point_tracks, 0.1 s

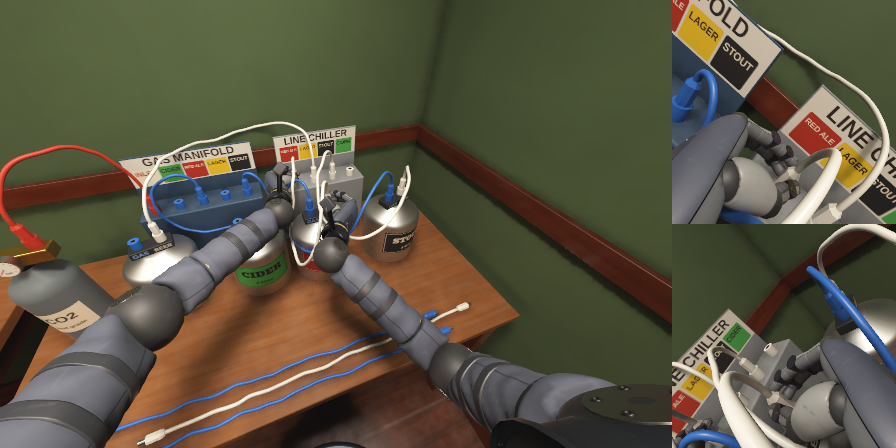R -18 -70 688, -50 -43 75, 86 -34 38, 9, tips 15 36 123, 25 59 126, 6 60 126, -10 42 56, -22 42 51. L -132 -154 769, 47 -42 77, 87 35 -34, 10, tips 15 -35 124, 24 -59 126, 6 -60 126, -10 -43 56, -22 -42 51. Base. Camera 681, 0 -74 -68
0: (352.5, 215.6, 0.598)
1: (323.7, 199.2, 0.683)
2: (332.8, 196.0, 0.693)
3: (0.015, 0.036, 0.123)
4: (0.025, 0.059, 0.126)
5: (0.006, 0.060, 0.126)
6: (-0.010, 0.042, 0.056)
7: (-0.022, 0.042, 0.051)
10: (264.9, 184.4, 0.677)
11: (295.9, 173.9, 0.764)
12: (288.0, 171.1, 0.774)
13: (0.015, -0.035, 0.124)
14: (0.024, -0.059, 0.126)
15: (0.006, -0.060, 0.126)
16: (-0.010, -0.043, 0.056)
17: (-0.022, -0.042, 0.051)
base: (0.000, 0.000, 0.000)

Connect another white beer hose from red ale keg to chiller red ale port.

0: (352.7, 214.0, 0.595)
1: (325.1, 197.3, 0.681)
2: (331.5, 195.1, 0.689)
3: (0.023, 0.083, 0.093)
4: (0.018, 0.030, 0.112)
5: (0.004, 0.034, 0.110)
6: (-0.011, 0.043, 0.056)
10: (265.0, 183.2, 0.674)
11: (294.9, 172.3, 0.763)
12: (289.4, 170.5, 0.770)
13: (0.023, -0.083, 0.093)
14: (0.018, -0.032, 0.112)
15: (0.005, -0.034, 0.110)
17: (-0.021, -0.041, 0.051)
